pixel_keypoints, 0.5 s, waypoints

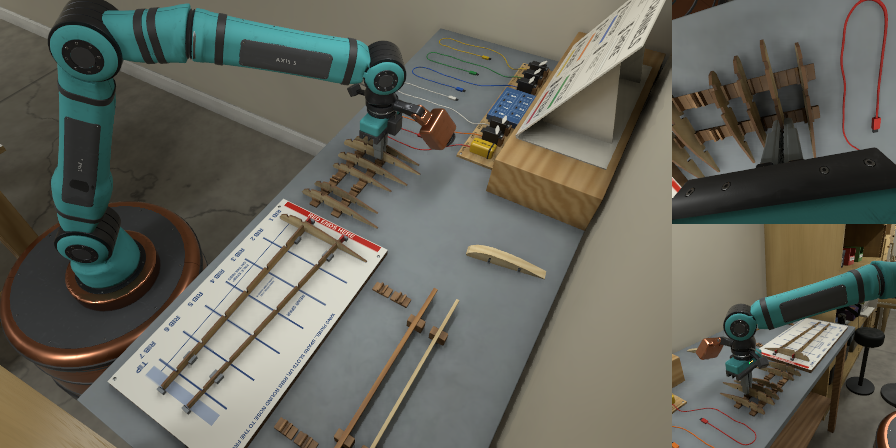R 104 -170 1148, 4 64 77, 55 -66 51, 3. Camera 823, -4 -63 -77

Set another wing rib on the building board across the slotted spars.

R523333406521403416525397414
